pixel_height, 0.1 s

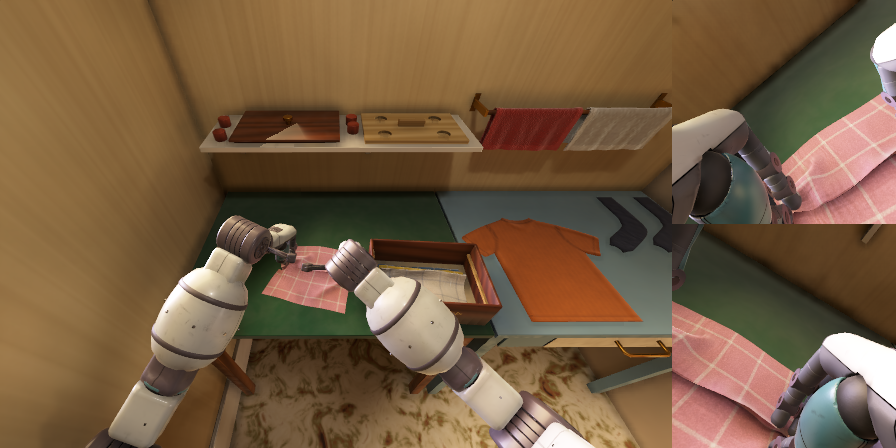R 33 661 432, 0 100 1, 19 -1 98, 9, tips 21 42 154, 30 72 155, 6 69 155. L -145 629 466, 0 100 2, -22 1 -98, 0, tips 18 -53 150, 32 -64 155, 4 -65 156. Base. Head 0 46. Camera 682, 0 72 70, 100 0 0

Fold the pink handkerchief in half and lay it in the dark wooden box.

R346274018500500500491t500506500i500495500m500494500 L287258053500500500500t500500501i500501499m500501499
